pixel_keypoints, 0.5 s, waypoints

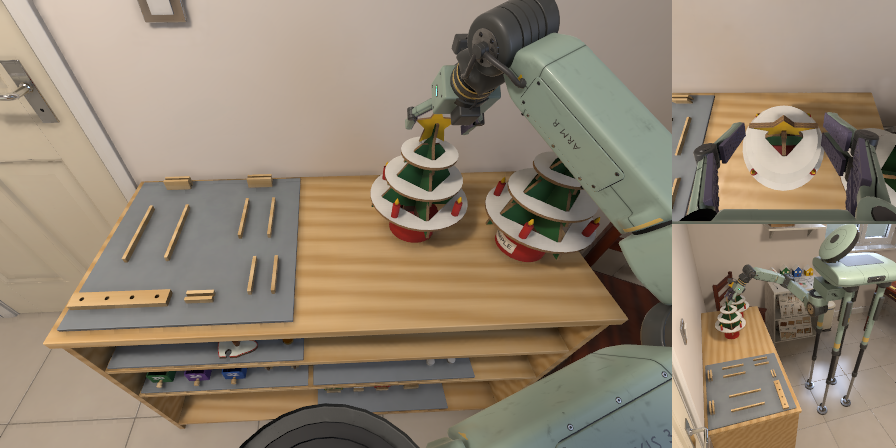R 192 -192 606, -2 9 100, 100 -3 2, 94. Base. Head -3 46. Camera 595, 0 -70 -72

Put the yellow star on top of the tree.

R637282421568337437645335438 B500500500
